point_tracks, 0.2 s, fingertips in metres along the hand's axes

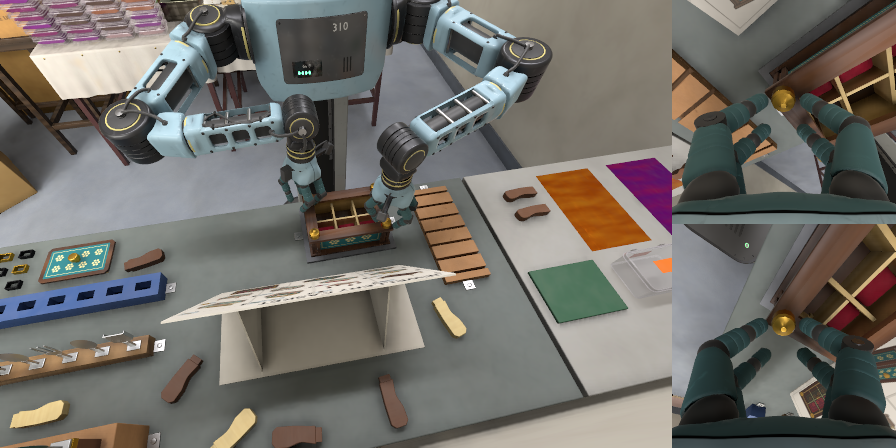R -81 -62 768, -6 63 78, 71 57 -40, 30, tips 18 -23 131, 19 23 131, -19 22 131, -19 -23 131. L 124 -23 740, 4 49 87, -92 -33 23, 30, tips 19 23 131, 19 -23 131, -19 -22 131, -19 23 131. Base. Camera 691, -1 -57 -82
0: (300.4, 159.1, 0.675)
1: (294.7, 192.2, 0.778)
2: (308.5, 203.3, 0.758)
3 thumb: (0.018, -0.023, 0.131)
4 index: (0.019, 0.023, 0.131)
5 middle: (-0.019, 0.022, 0.131)
6 ring: (-0.019, -0.023, 0.131)
10: (394.2, 182.4, 0.635)
11: (377.9, 210.0, 0.745)
12: (398.4, 216.9, 0.734)
13 thumb: (0.019, 0.023, 0.131)
14 index: (0.019, -0.023, 0.131)
15 middle: (-0.019, -0.022, 0.131)
16 ring: (-0.019, 0.023, 0.131)
base: (0.000, 0.000, 0.000)

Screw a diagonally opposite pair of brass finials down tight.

0: (302.1, 159.7, 0.674)
1: (295.5, 198.1, 0.768)
2: (315.7, 200.6, 0.763)
5 middle: (-0.019, 0.023, 0.131)
6 ring: (-0.019, -0.022, 0.131)
10: (392.6, 182.4, 0.636)
11: (373.3, 214.9, 0.738)
12: (394.0, 211.4, 0.743)
15 middle: (-0.019, -0.023, 0.131)
